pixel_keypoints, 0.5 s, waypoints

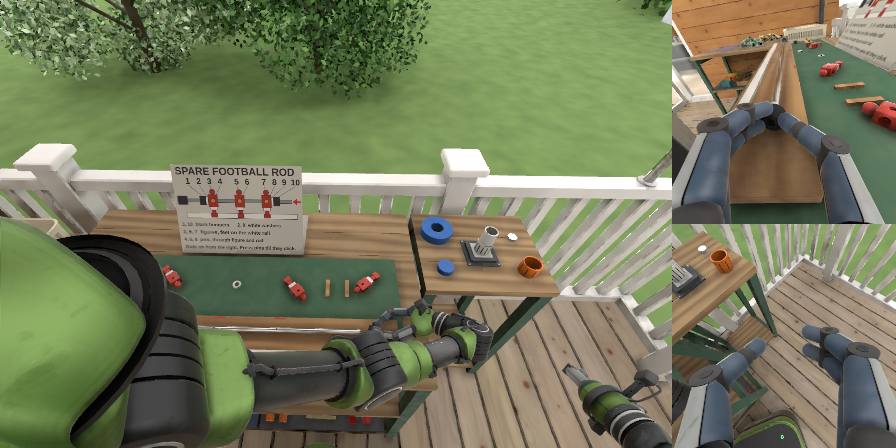R 514 318 595, 51 13 85, 69 53 -50, 39, tips 0 -29 146, 12 28 147, -12 28 147. L 114 272 811, -98 15 13, 2 -57 82, 10, tips 0 2 144, 12 -20 147, -12 -28 146. Base. Head 29 47. Camera 837, 0 -68 -73

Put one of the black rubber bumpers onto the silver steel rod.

R773774500739719502776758497t500500499i500500500m500500500 L582643504537646500538655509t500495498i500501500m500511497 B500500500
